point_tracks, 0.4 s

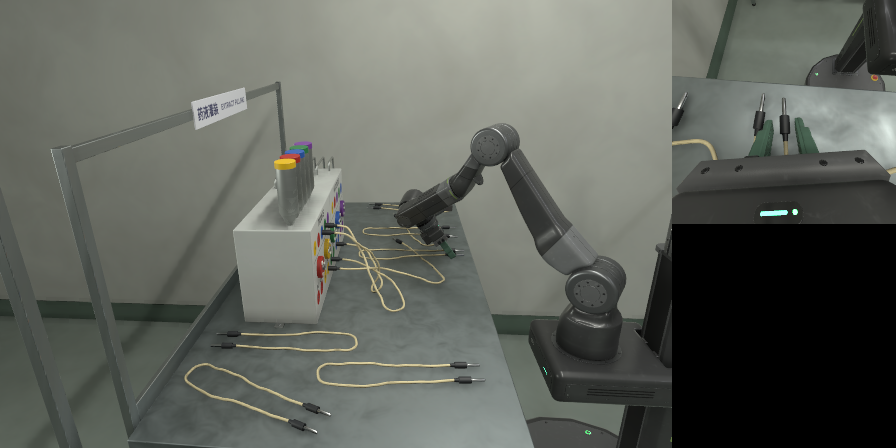R 387 97 1577, 61 73 30, 4 35 -94, 30. Base. Camera 686, -5 -93 -36
0: (429.4, 225.7, 1.541)
1: (447.0, 248.4, 1.600)
2: (451.0, 254.4, 1.553)
base: (0.000, 0.000, 0.000)

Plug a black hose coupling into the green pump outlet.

0: (431.2, 223.7, 1.541)
1: (446.8, 248.0, 1.601)
2: (450.4, 254.0, 1.554)
